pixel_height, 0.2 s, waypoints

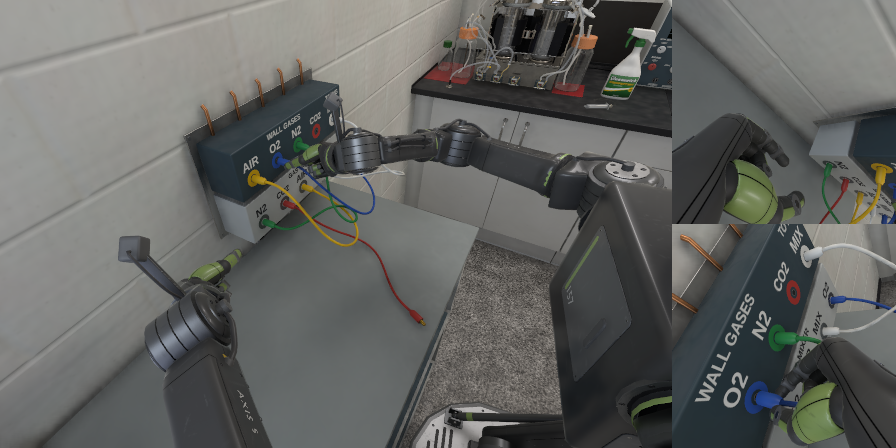R -118 413 679, -91 38 17, 30 32 90, 0, tips 13 36 123, 16 58 125, 7 45 63, -10 43 56, -22 42 51. L -195 409 379, 28 27 92, 80 -60 -7, 17, tips 15 -24 124, 15 -69 125, 7 -43 74, -10 -40 66, -21 -39 59. Base. Camera 694, -3 66 75, 100 4 0

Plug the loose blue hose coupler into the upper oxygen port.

R285161284500500501499t508537480i508462477m500500500r500500500l500500500 L225260285500500500500t500500500i499500500m500500500r500500499l500500500
